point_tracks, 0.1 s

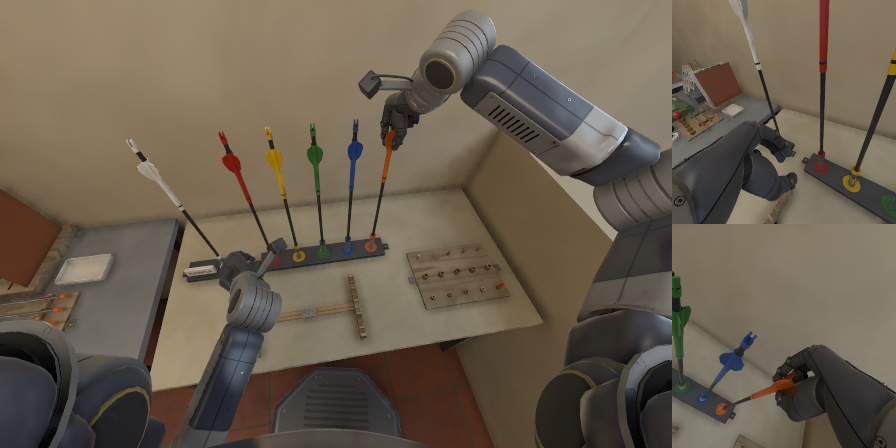R 124 -176 547, 3 60 80, -16 -79 59, 2, tips 13 39 122, 27 60 126, 6 51 124, -10 43 56, -22 42 51. L -201 105 631, 12 16 98, 88 44 -18, 22, tips 16 -28 125, 24 -66 125, 7 -65 126, -10 -40 66, -21 -39 60. Base. Camera 789, 0 -59 -81
0: (402.1, 85.0, 0.451)
1: (393.5, 145.2, 0.541)
2: (390.6, 139.1, 0.554)
3: (0.013, 0.039, 0.122)
4: (0.027, 0.060, 0.126)
5: (0.006, 0.051, 0.124)
6: (-0.010, 0.043, 0.056)
7: (-0.022, 0.042, 0.051)
10: (229.8, 265.1, 0.514)
11: (262.0, 268.9, 0.627)
12: (248.1, 261.1, 0.635)
13: (0.016, -0.028, 0.125)
14: (0.024, -0.066, 0.125)
15: (0.007, -0.065, 0.126)
16: (-0.010, -0.040, 0.066)
17: (-0.021, -0.039, 0.060)
base: (0.000, 0.000, 0.000)

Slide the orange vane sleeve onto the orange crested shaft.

0: (402.6, 81.6, 0.445)
1: (394.9, 145.1, 0.531)
2: (389.9, 134.8, 0.552)
3: (0.013, 0.028, 0.123)
4: (0.027, 0.068, 0.124)
5: (0.006, 0.066, 0.124)
6: (-0.010, 0.041, 0.059)
7: (-0.022, 0.040, 0.055)
10: (229.4, 266.0, 0.512)
11: (261.9, 269.6, 0.626)
12: (247.7, 261.7, 0.633)
15: (0.006, -0.066, 0.126)
17: (-0.021, -0.039, 0.059)
